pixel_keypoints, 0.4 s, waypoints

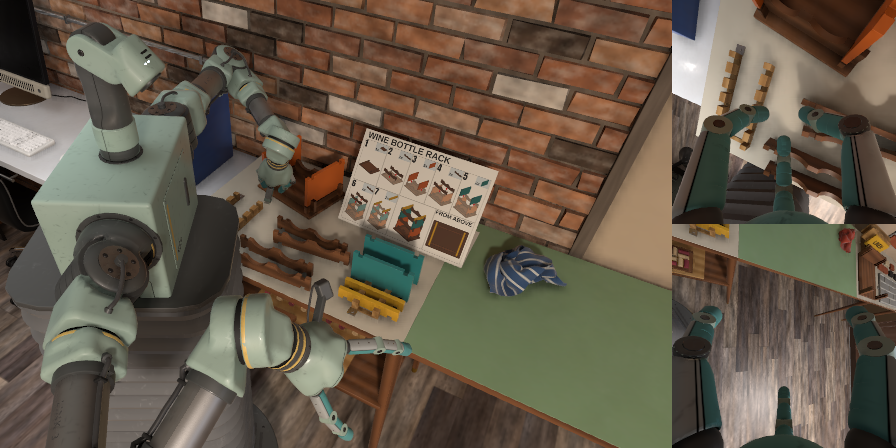R 29 216 715, 55 42 72, 61 40 -69, 142, tips 0 -82 147, 71 41 147, -71 41 147. L -188 -97 1438, -21 45 87, 93 -16 32, 39, tips 0 28 146, 24 -14 147, -23 -14 147. Base. Camera 1020, 6 -76 -64

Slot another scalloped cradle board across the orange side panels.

R470694500486673500557775500 L452469468445494470429511451t500501500i500500500m500500500 B500500500
